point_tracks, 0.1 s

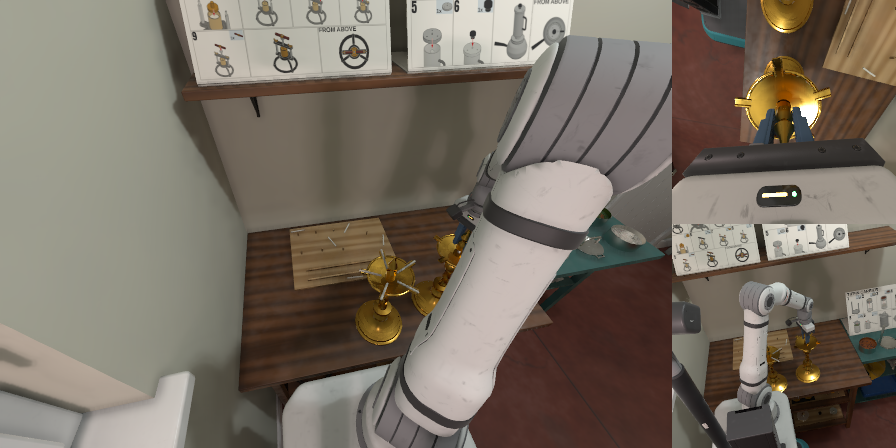R 335 52 695, 0 71 70, -48 -62 62, 24. Base. Camera 823, 0 -71 -71
0: (479.1, 208.9, 0.611)
1: (468.0, 248.4, 0.681)
2: (455.1, 237.4, 0.709)
base: (0.000, 0.000, 0.000)

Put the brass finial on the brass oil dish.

0: (478.6, 211.0, 0.615)
1: (465.5, 248.3, 0.690)
2: (456.9, 240.9, 0.708)
